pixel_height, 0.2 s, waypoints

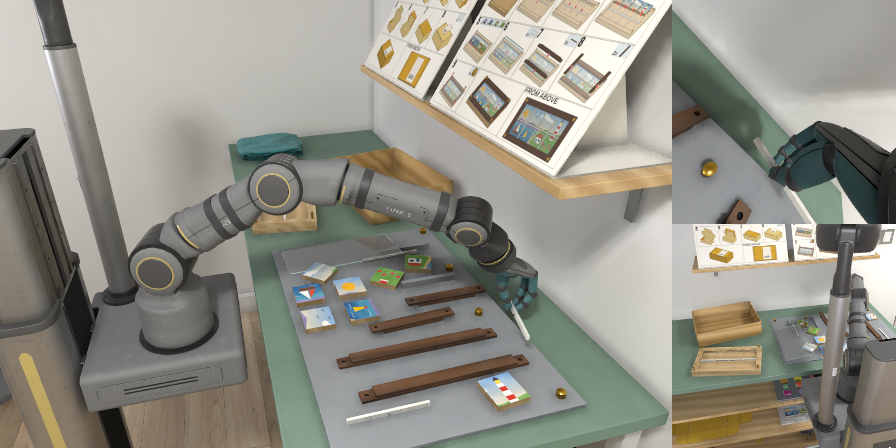R 301 567 776, 0 100 0, 97 0 23, 1, tips 13 33 104, 18 48 104, 3 45 105. Base. Camera 631, -1 45 89, 100 3 0

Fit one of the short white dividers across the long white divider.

R478278080500482499499t500505498i500498500m500498499 B500500500
